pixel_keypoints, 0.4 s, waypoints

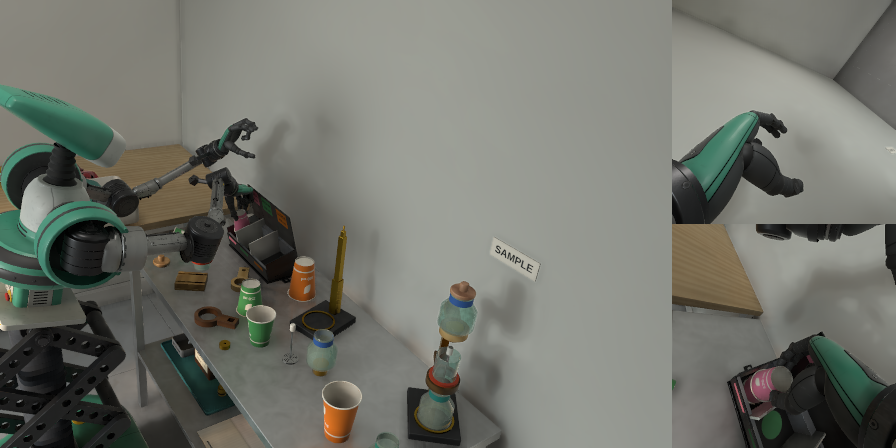R -322 -39 2023, 8 82 57, 27 -57 78, 37, tips 15 19 124, 24 71 126, 6 71 125, -10 41 63, -22 39 57. L -270 -263 1953, 88 29 -37, -10 88 45, 76, tips 15 -1 124, 24 -92 125, 6 -92 125, -10 -40 66, -21 -39 60. Base. Camera 1795, 10 -89 -45

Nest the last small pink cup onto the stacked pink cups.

R399450512403500514407490508t500503500i500499500m500498500r500500500l500500500 L386363500415399501416353499t500501500i500501500m500500500r500500500l500500499 B499500500
